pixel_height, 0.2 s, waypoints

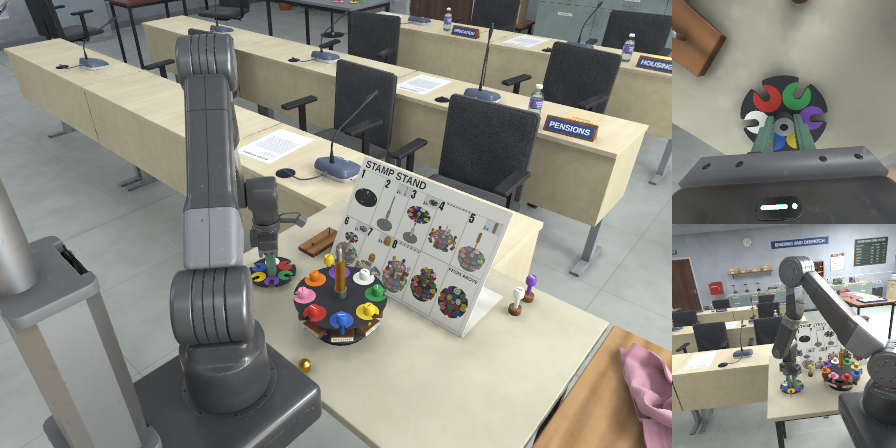R -183 824 1047, 0 100 0, 9 0 -100, 26. Base. Camera 850, -1 55 83, 100 2 0

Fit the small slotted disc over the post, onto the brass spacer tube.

R271255065500512500474 B500500500
